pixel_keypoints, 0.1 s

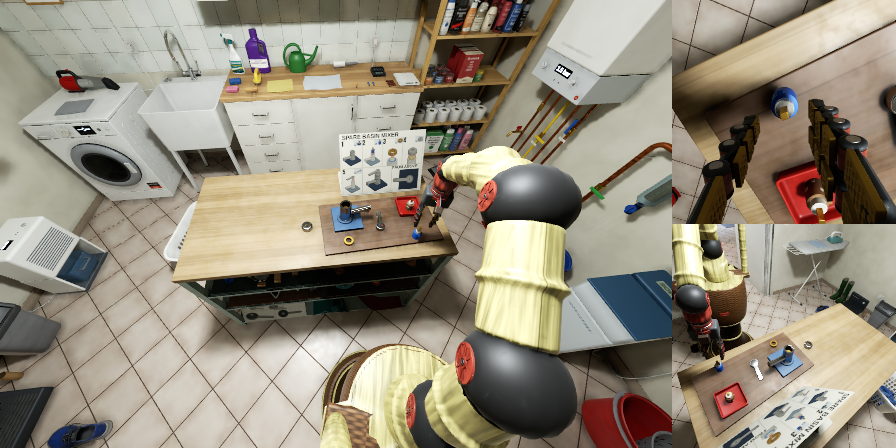R 361 -10 929, 0 58 81, -97 -20 15, 46. Camera 1737, 0 -58 -81

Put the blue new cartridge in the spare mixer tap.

R595471521
